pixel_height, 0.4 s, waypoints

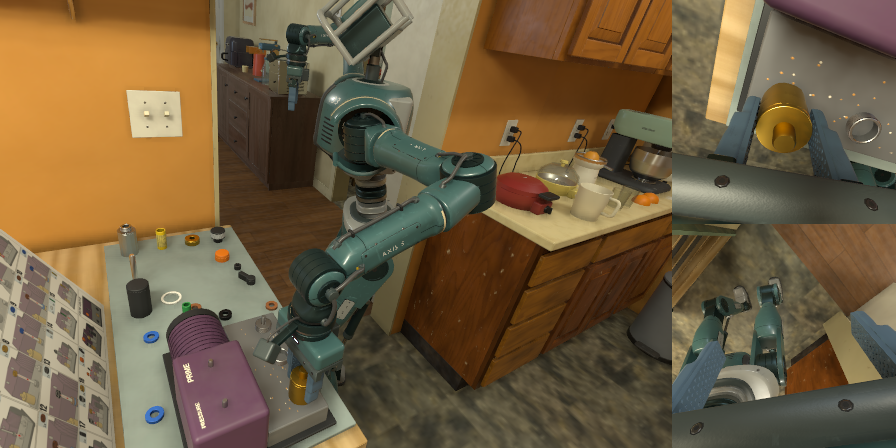R -114 259 1309, 0 100 0, -2 0 100, 110. L 13 508 402, 0 100 0, -60 0 80, 41. Base. Camera 604, 6 47 88, 99 -13 0

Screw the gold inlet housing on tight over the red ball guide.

R292102346 L302380096500608500490
